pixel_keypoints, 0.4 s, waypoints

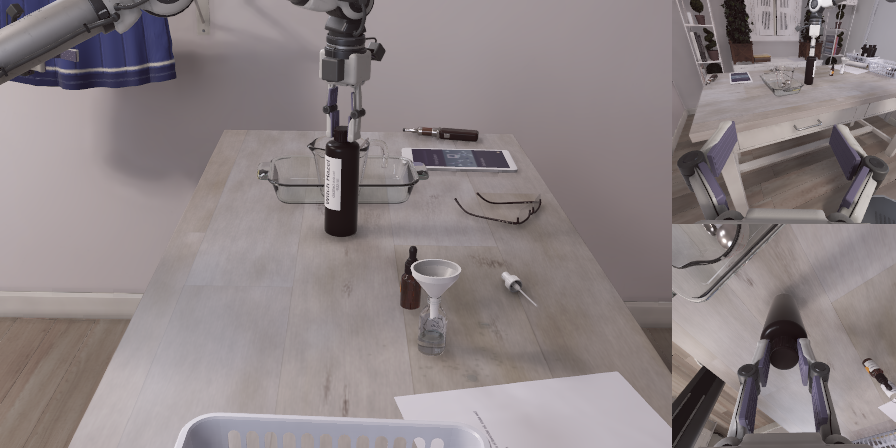R 13 -159 1361, -2 92 39, 84 23 -50, 29. L -596 -354 1747, 92 22 -32, -39 37 -84, 96. Camera 1452, 1 -92 -39

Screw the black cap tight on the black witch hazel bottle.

R510272507503375502513378512 L181243499206264499242248499
